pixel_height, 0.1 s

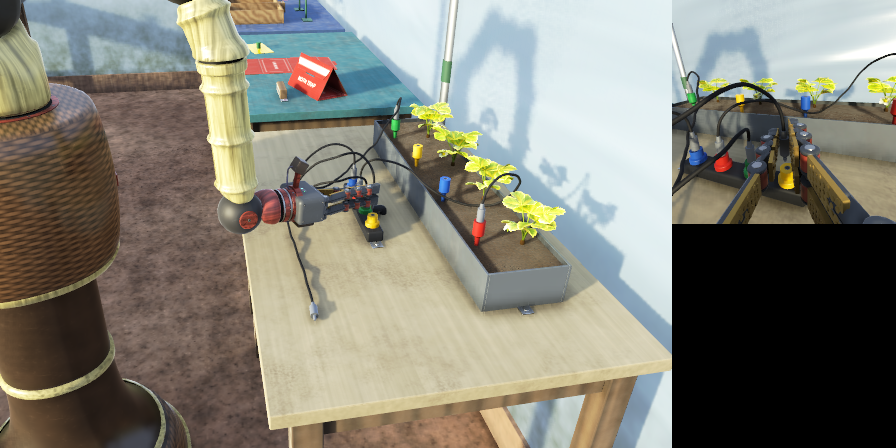R 73 565 1109, 86 10 50, 50 0 -86, 12. Base. Camera 670, 1 50 87, 100 -2 0

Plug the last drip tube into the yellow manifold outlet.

R366191106500500500488 B500500500
